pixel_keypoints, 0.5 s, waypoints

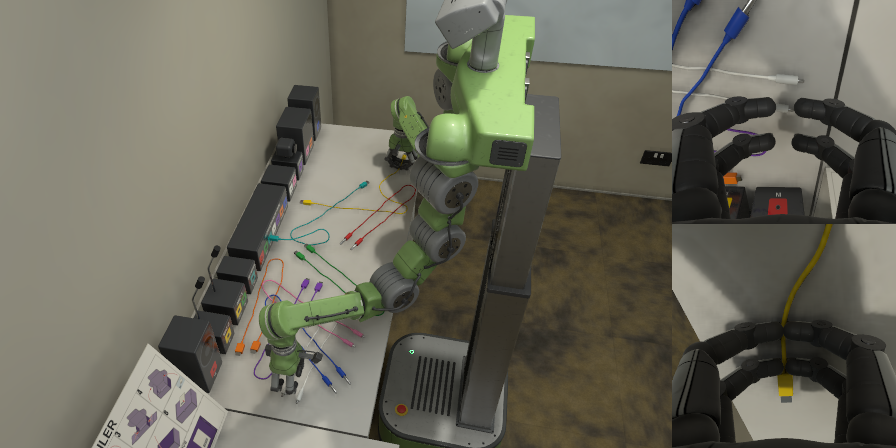R 243 -216 2220, 4 72 70, -93 -22 28, 0, tips 18 -7 132, 18 7 131, -18 9 130, -18 -8 130. L -116 395 1503, 4 71 70, -23 69 -69, 14, tips 18 15 131, 18 -15 130, -18 -15 131, -18 15 131. Base. Camera 2249, -4 -72 -70

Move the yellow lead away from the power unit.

R565374500568415499559412501t500492499i500508500m500506501r500492501 L448691500452741498455720502t500500500i500499500m500500500r500500500 B500500500
